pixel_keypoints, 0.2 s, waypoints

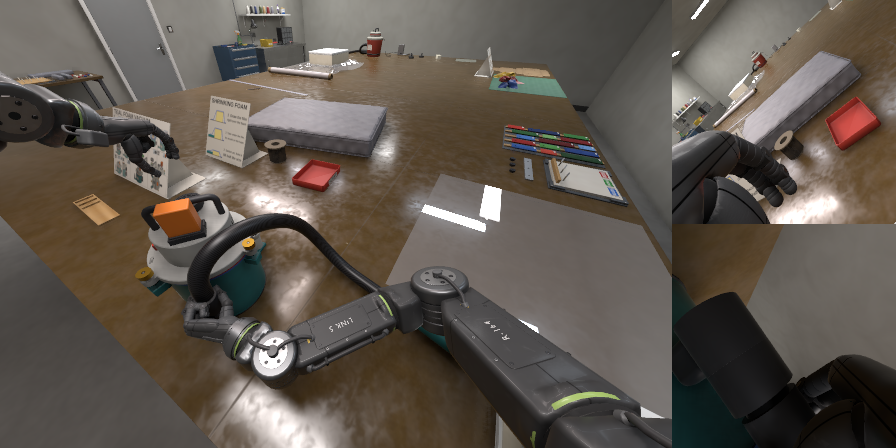R -253 135 438, -45 -70 56, -89 42 -18, 16, tips 19 24 103, 18 54 105, 6 51 105, -9 37 47, -19 35 43. L -344 -122 447, 5 53 85, -20 84 -51, 38, tips 12 -14 104, 20 -65 105, 5 -65 106, -8 -34 55, -18 -33 50. Base. Head 0 43. Camera 569, 0 -73 -68

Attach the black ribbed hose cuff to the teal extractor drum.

R381698516377601510367609517t499536482i499480493m499484491r500499500l500500500 L274319501318425497337392504t500501500m500500500r500500500l500500500 B500500500 E501500
